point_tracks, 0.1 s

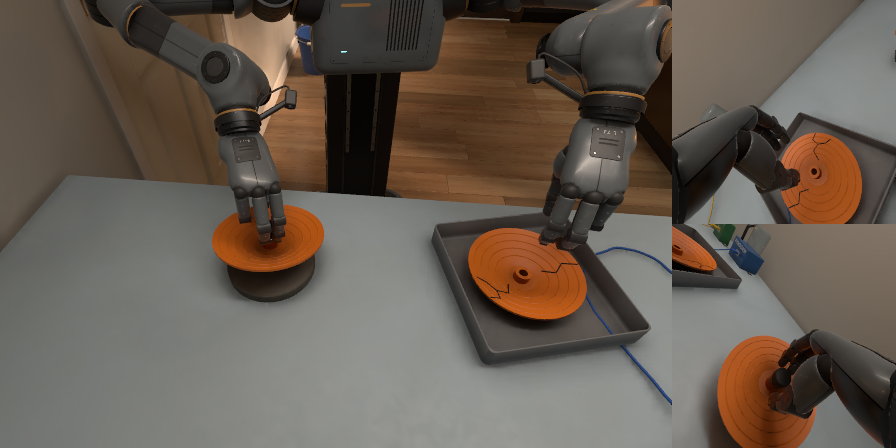R -106 -1 601, -1 81 58, 33 55 -77, 41, tips 17 18 123, 26 77 124, 6 74 125, -13 41 61. L 289 -3 524, 0 69 72, 29 -69 66, 40, tips 17 -18 124, 26 -75 124, 6 -75 124, -13 -41 67. Base. Camera 517, 0 -69 -73
0: (257.8, 150.0, 0.532)
1: (261.9, 211.9, 0.625)
2: (269.7, 234.0, 0.578)
3: (0.017, 0.018, 0.123)
4: (0.026, 0.077, 0.124)
5: (0.006, 0.074, 0.125)
6: (-0.013, 0.041, 0.061)
10: (595.1, 145.8, 0.438)
11: (550.6, 205.9, 0.544)
12: (553.9, 237.1, 0.505)
13: (0.017, -0.018, 0.124)
14: (0.026, -0.075, 0.124)
15: (0.006, -0.075, 0.124)
16: (-0.013, -0.041, 0.067)
base: (0.000, 0.000, 0.000)

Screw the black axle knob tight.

0: (256.4, 149.9, 0.530)
1: (254.5, 213.9, 0.619)
2: (275.6, 232.4, 0.580)
4: (0.026, 0.076, 0.124)
5: (0.006, 0.075, 0.125)
6: (-0.013, 0.041, 0.066)
10: (595.6, 146.4, 0.438)
11: (550.9, 206.4, 0.544)
12: (554.2, 237.8, 0.504)
13: (0.017, -0.019, 0.124)
16: (-0.013, -0.041, 0.066)
base: (0.000, 0.000, 0.001)
